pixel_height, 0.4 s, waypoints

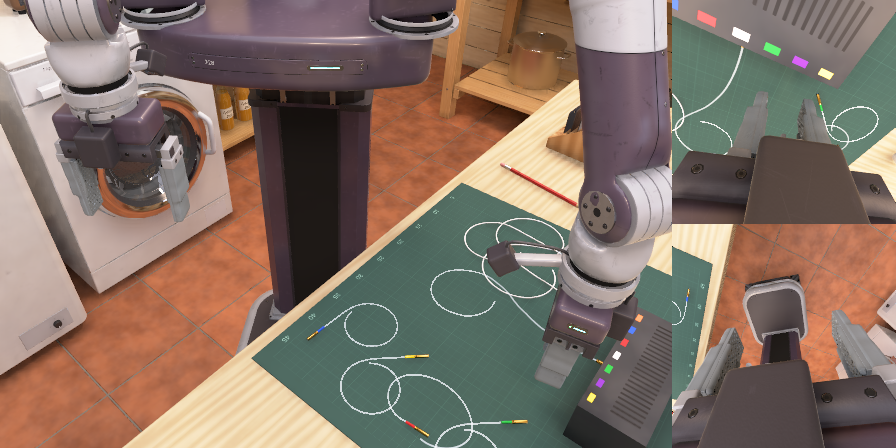R -230 386 494, 0 100 0, -99 0 11, 94. L 240 517 374, -4 100 1, -47 -1 -88, 34. Camera 582, -1 65 76, 100 1 0

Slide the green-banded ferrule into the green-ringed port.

R135203196500500500500 L507399047501448504500
